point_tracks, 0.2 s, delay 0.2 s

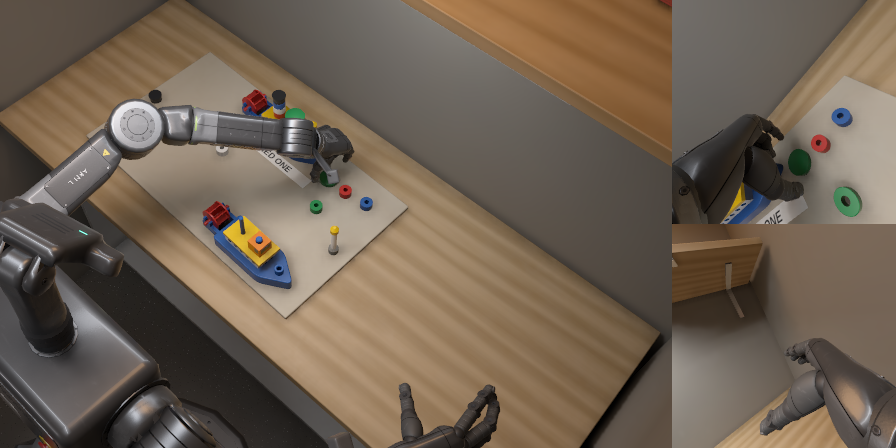R 151 232 1041, 28 -58 77, 94 -2 -35, 96, tips 15 -12 123, 21 106 124, 4 106 125, -13 107 122, -28 104 102. L -11 -123 1671, -11 44 89, -77 53 -36, 49, tips 15 -3 125, 15 -90 126, 6 -43 74, -10 -40 66, -21 -39 59. Base. Camera 1405, 3 -53 -85
0: (429.2, 464.2, 0.949)
1: (404.3, 389.8, 1.062)
2: (487.8, 394.8, 1.021)
3: (0.015, -0.012, 0.123)
4: (0.021, 0.106, 0.124)
5: (0.004, 0.106, 0.125)
6: (-0.013, 0.107, 0.122)
7: (-0.028, 0.104, 0.102)
10: (336.1, 137.2, 1.564)
11: (317.7, 174.8, 1.659)
12: (341.8, 159.1, 1.683)
13: (0.015, -0.003, 0.125)
14: (0.015, -0.090, 0.126)
15: (0.006, -0.043, 0.074)
16: (-0.010, -0.040, 0.066)
17: (-0.021, -0.039, 0.059)
base: (0.000, 0.000, 0.000)

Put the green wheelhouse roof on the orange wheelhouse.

0: (429.2, 464.0, 0.950)
1: (404.3, 389.6, 1.062)
2: (487.8, 394.7, 1.021)
10: (335.5, 145.5, 1.588)
11: (321.8, 179.3, 1.687)
12: (336.9, 169.4, 1.703)
13: (0.015, -0.021, 0.125)
14: (0.015, -0.072, 0.126)
15: (0.006, -0.044, 0.074)
